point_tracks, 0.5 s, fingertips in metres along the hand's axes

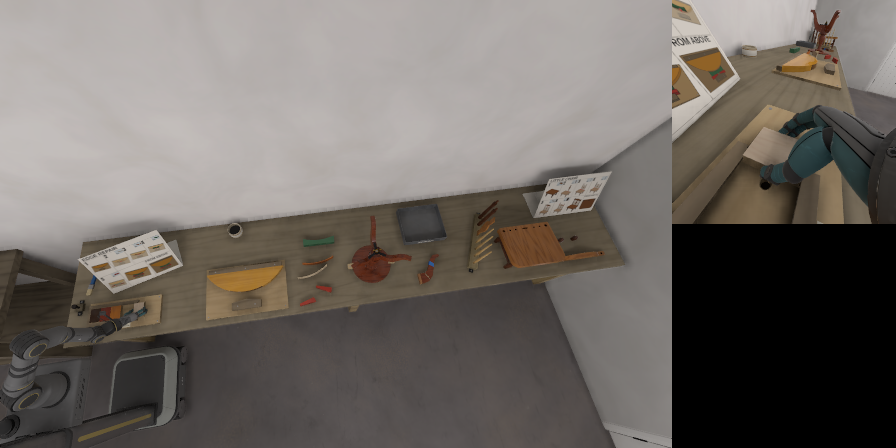R -1073 465 1664, -9 -23 97, 99 -13 6, 47, tips 13 8 104, 18 67 105, 4 68 105. Base. Camera 2521, 1 -39 -92
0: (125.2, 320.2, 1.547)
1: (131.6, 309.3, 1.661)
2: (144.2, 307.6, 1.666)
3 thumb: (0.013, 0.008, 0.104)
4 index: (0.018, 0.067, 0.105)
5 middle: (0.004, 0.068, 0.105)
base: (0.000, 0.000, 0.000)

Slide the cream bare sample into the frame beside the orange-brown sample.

0: (121.2, 320.7, 1.546)
1: (129.2, 309.6, 1.661)
2: (139.0, 308.2, 1.664)
3 thumb: (0.014, 0.026, 0.102)
4 index: (0.018, 0.056, 0.104)
5 middle: (0.004, 0.062, 0.104)
